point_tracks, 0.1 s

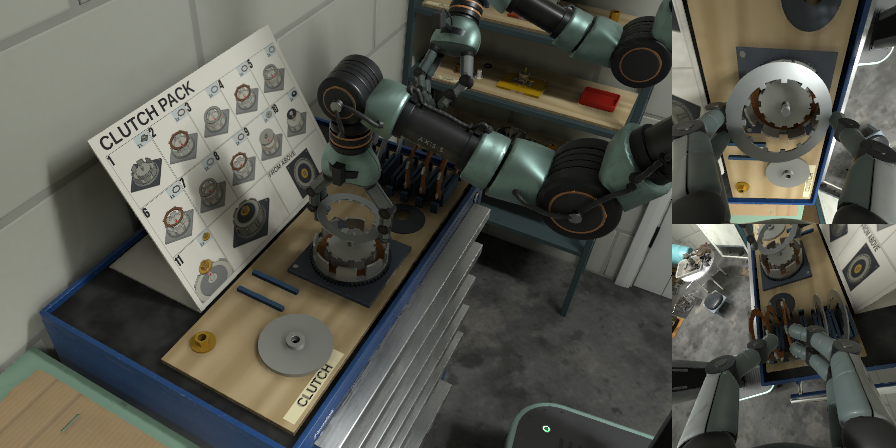R 178 -221 1136, -31 95 -1, -78 -25 57, 12, tips 0 -15 145, 12 13 146, -12 14 147. L 23 -6 996, 2 72 69, 86 34 -38, 94, tips 0 60 146, 12 -52 146, -12 -52 147. Base. Camera 757, 1 -74 -67
0: (456.5, 34.5, 1.137)
1: (443.4, 99.9, 1.127)
2: (427.9, 97.4, 1.144)
3: (0.000, -0.015, 0.145)
4: (0.012, 0.013, 0.146)
5: (-0.012, 0.014, 0.147)
10: (349.9, 157.7, 0.913)
11: (382.7, 231.6, 0.974)
12: (318.8, 206.6, 1.018)
13: (0.000, 0.060, 0.146)
14: (0.012, -0.052, 0.146)
15: (-0.012, -0.052, 0.147)
base: (0.000, 0.000, 0.000)

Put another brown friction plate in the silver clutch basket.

0: (459.7, 48.9, 1.155)
1: (444.4, 113.5, 1.150)
2: (428.3, 109.1, 1.163)
3: (0.000, -0.015, 0.146)
10: (349.2, 168.2, 0.924)
11: (377.2, 240.0, 0.986)
12: (322.5, 218.1, 1.025)
13: (0.000, 0.056, 0.146)
14: (0.012, -0.049, 0.147)
15: (-0.012, -0.051, 0.147)
